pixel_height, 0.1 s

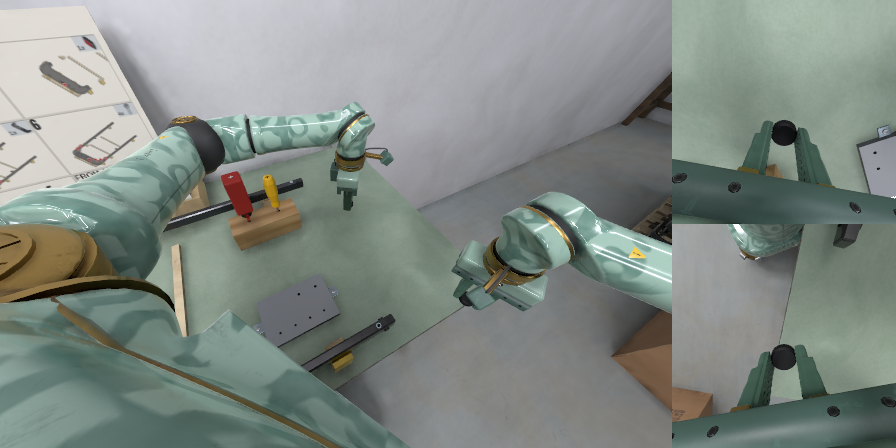R 256 420 169, 1 100 1, -79 0 61, 26. L 33 430 441, 0 100 0, -14 0 -99, 26. Base. Head 32 50. Camera 551, 0 77 64, 100 0 0

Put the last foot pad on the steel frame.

R441300131500481501474 L331192120500482501474 B500500500 E500500
